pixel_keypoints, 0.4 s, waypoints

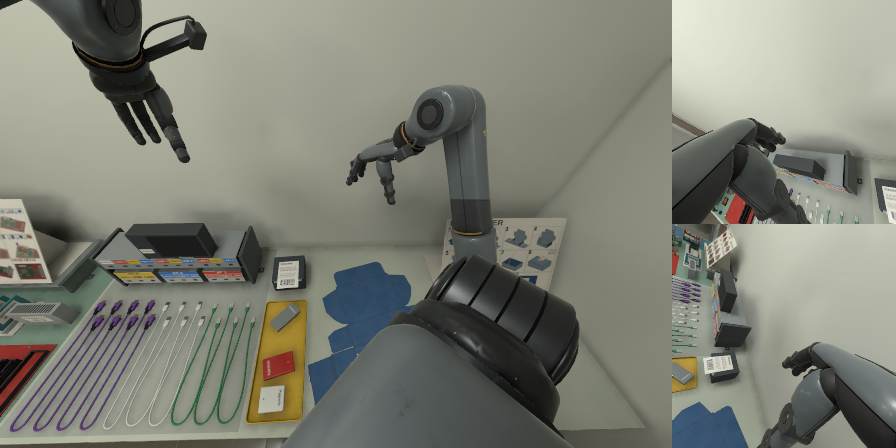R 84 -85 539, 0 71 70, -70 -50 51, 96, tips 17 -13 122, 29 106 123, 6 107 125, -18 107 121. L -298 -145 405, 0 71 70, 70 50 -51, 96, tips 17 13 122, 29 -106 123, 6 -107 125, -18 -107 121. Base. Head -45 45. Camera 1598, 0 -71 -70

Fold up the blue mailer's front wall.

R539373498552462498515431498 L289259492345397493323365494 B503500479
